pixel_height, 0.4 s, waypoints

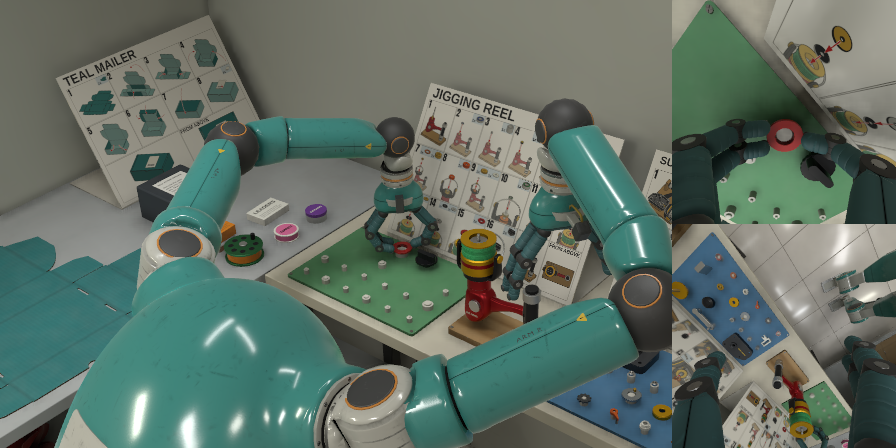R 246 899 1307, 0 100 1, -97 0 -24, 126, tips 0 -75 146, 12 74 147, -12 74 147. L 36 1139 1780, 1 100 0, 100 -1 3, 30, tips 0 26 130, 12 -21 131, -12 -21 131. Base. Camera 1153, -4 52 85, 100 8 0

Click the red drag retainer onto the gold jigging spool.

R559275254 L429224123500500500485t500494498i500504498m500505498 B500500500
